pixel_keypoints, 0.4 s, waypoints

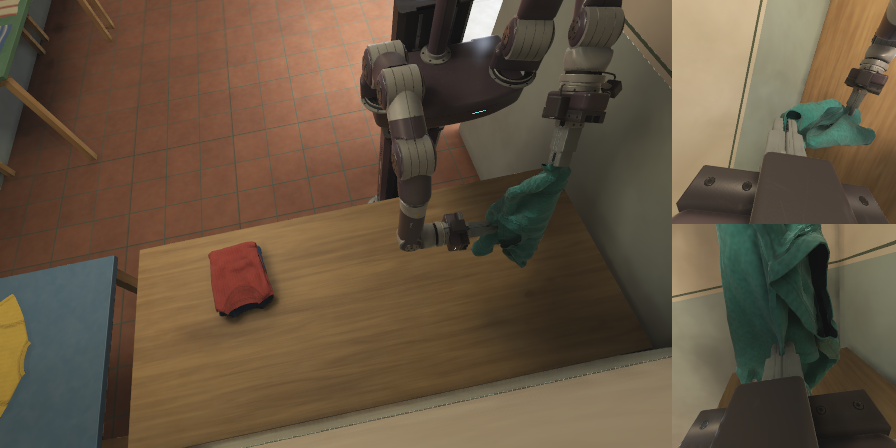R 425 10 985, 99 -13 -6, 9 90 -43, 4. L 432 -125 694, -4 93 37, -17 -37 91, 5. Base. Camera 2073, -7 -43 -90

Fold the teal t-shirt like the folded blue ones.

R594515491637502488639510492 L739304498717401496725404504 B500500500
